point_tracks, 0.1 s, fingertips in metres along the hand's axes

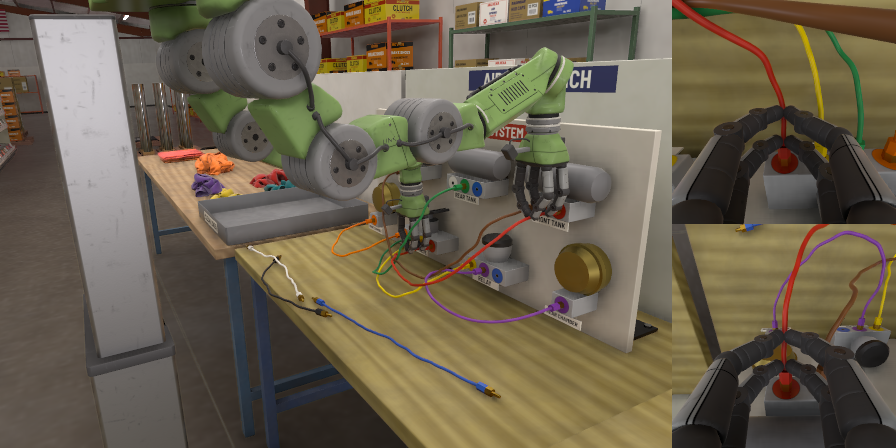R 393 -28 991, 7 95 29, -44 -23 87, 0, tips 19 -7 148, 18 8 148, -18 9 148, -18 -8 148. L 217 60 1406, 10 95 31, -38 -25 89, 0, tips 19 6 148, 18 -8 148, -18 -8 149, -18 8 149. Base. Camera 1360, -4 -96 -28
0: (540.9, 147.0, 0.956)
1: (541.9, 209.9, 0.982)
2: (533.9, 207.7, 0.999)
3 thumb: (0.019, -0.007, 0.148)
4 index: (0.018, 0.008, 0.148)
5 middle: (-0.018, 0.009, 0.148)
6 ring: (-0.018, -0.008, 0.148)
10: (411.3, 203.2, 1.369)
11: (411.9, 243.9, 1.415)
12: (415.7, 246.0, 1.397)
13 thumb: (0.019, 0.006, 0.148)
14 index: (0.018, -0.008, 0.148)
15 middle: (-0.018, -0.008, 0.149)
16 ring: (-0.018, 0.008, 0.149)
base: (0.000, 0.000, 0.000)

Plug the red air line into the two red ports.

0: (539.7, 148.2, 0.956)
1: (541.1, 210.9, 0.982)
2: (533.1, 208.7, 1.000)
3 thumb: (0.019, 0.015, 0.136)
4 index: (0.018, -0.021, 0.131)
5 middle: (-0.018, -0.021, 0.131)
6 ring: (-0.018, 0.020, 0.131)
10: (410.6, 203.6, 1.367)
11: (411.8, 244.3, 1.414)
12: (415.5, 246.4, 1.396)
13 thumb: (0.019, -0.014, 0.137)
14 index: (0.018, 0.022, 0.131)
15 middle: (-0.018, 0.022, 0.131)
16 ring: (-0.018, -0.023, 0.131)
base: (0.001, 0.000, 0.000)
